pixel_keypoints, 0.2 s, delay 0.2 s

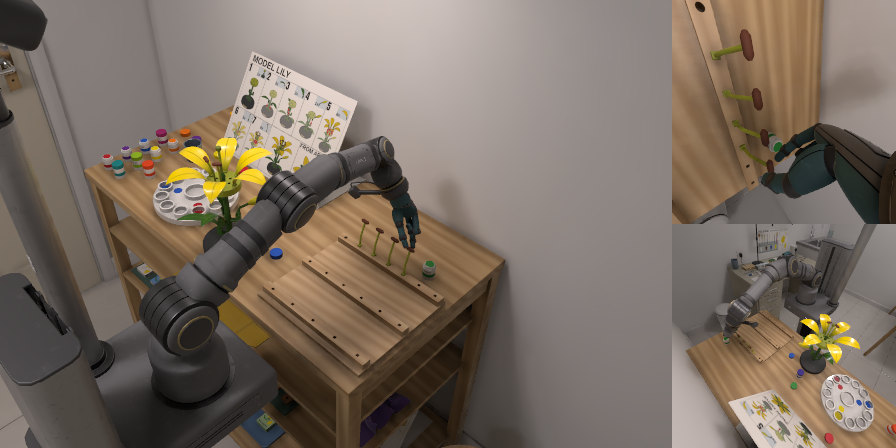R 166 41 1376, 15 97 -17, 59 5 81, 6, tips 18 24 105, 18 57 106, 5 28 64. Base. Camera 1022, 0 -77 -64

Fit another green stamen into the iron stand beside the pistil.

R565456498570533497578533500t500499500m500500500 B500500500
